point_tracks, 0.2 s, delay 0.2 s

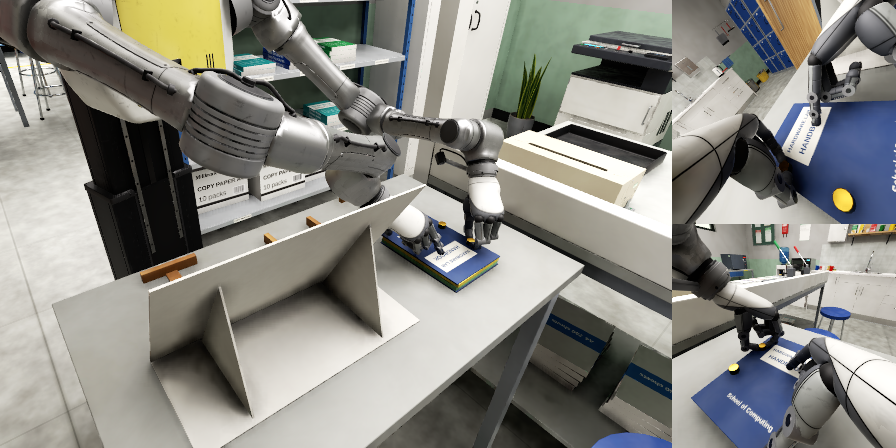R 175 34 927, 26 48 84, 81 37 -46, 75, tips 8 -13 132, 16 110 135, 7 47 81, -11 43 72. L 303 43 942, -3 85 53, -6 -53 85, 4, tips 17 -36 122, 19 -65 123, 7 -47 77, -11 -43 69. Base. Camera 565, 4 -84 -55
0: (408.5, 211.1, 0.826)
1: (395.6, 230.4, 0.949)
2: (434.4, 247.0, 0.905)
3: (0.008, -0.013, 0.132)
4: (0.016, 0.110, 0.135)
5: (0.007, 0.047, 0.081)
6: (-0.011, 0.043, 0.072)
10: (481.7, 195.0, 0.879)
11: (468.7, 239.4, 0.952)
12: (472.2, 245.4, 0.932)
13: (0.017, -0.036, 0.122)
14: (0.019, -0.065, 0.123)
15: (0.007, -0.047, 0.077)
16: (-0.011, -0.043, 0.069)
base: (0.000, 0.000, 0.000)

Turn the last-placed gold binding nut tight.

0: (407.3, 216.1, 0.833)
1: (397.1, 235.7, 0.952)
2: (429.5, 250.1, 0.916)
3: (0.009, -0.006, 0.134)
4: (0.013, 0.098, 0.137)
5: (0.006, 0.047, 0.081)
6: (-0.010, 0.043, 0.071)
10: (484.5, 196.3, 0.877)
11: (473.5, 242.0, 0.947)
12: (468.1, 245.0, 0.935)
13: (0.018, -0.046, 0.120)
14: (0.020, -0.057, 0.119)
15: (0.007, -0.047, 0.073)
16: (-0.011, -0.044, 0.064)
